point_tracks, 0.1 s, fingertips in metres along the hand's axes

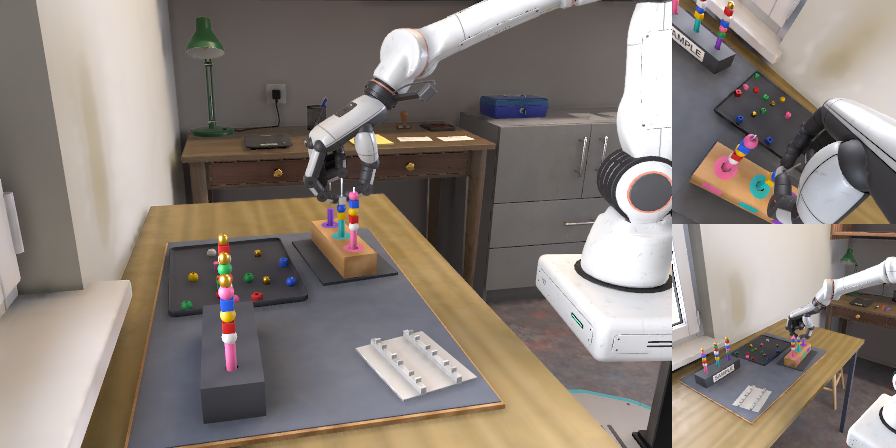R 9 -39 1043, 0 94 33, -96 9 -27, 0, tips 24 51 154, 26 81 156, 9 64 89, -14 60 80, -31 60 72. Base. Camera 427, 0 -94 -33
0: (340.0, 136.2, 1.003)
1: (345.1, 201.0, 1.046)
2: (334.4, 202.0, 1.040)
3 thumb: (0.024, 0.051, 0.154)
4 index: (0.026, 0.081, 0.156)
5 middle: (0.009, 0.064, 0.089)
6 ring: (-0.014, 0.060, 0.080)
7 little: (-0.031, 0.060, 0.072)
base: (0.000, 0.000, 0.000)

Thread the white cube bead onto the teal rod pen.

0: (340.1, 136.4, 1.003)
1: (345.1, 201.2, 1.045)
2: (334.6, 202.1, 1.040)
3 thumb: (0.024, 0.050, 0.154)
4 index: (0.026, 0.082, 0.156)
7 little: (-0.030, 0.059, 0.073)
